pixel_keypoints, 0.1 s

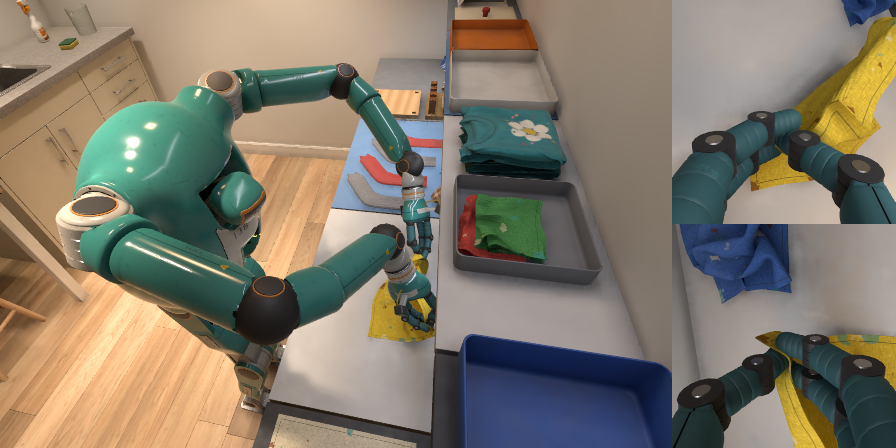R 202 219 834, 45 78 43, -84 22 49, 0, tips 0 -4 145, 12 3 146, -12 3 148. L 225 79 992, 15 98 10, -69 17 -70, 0, tips 0 0 145, 12 3 145, -12 -7 148. Base. Camera 877, -7 -70 -71

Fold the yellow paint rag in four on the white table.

R574594508599650505590652506t500529480i500476486m500474484 L582481507585549507589547507t500473480i500519488m500526485
